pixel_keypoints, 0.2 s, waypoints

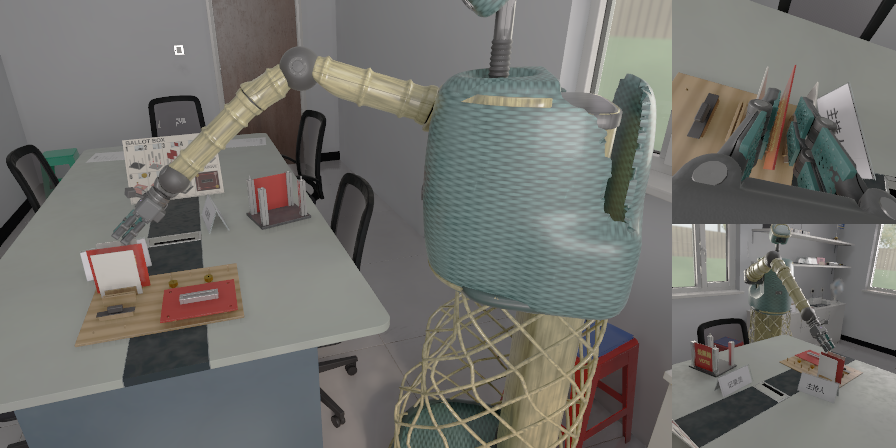R -632 31 1395, -70 71 10, -26 -38 89, 20. Base. Camera 780, -3 -91 -41

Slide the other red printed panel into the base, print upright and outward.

R314476505287523505289514505 B500500500
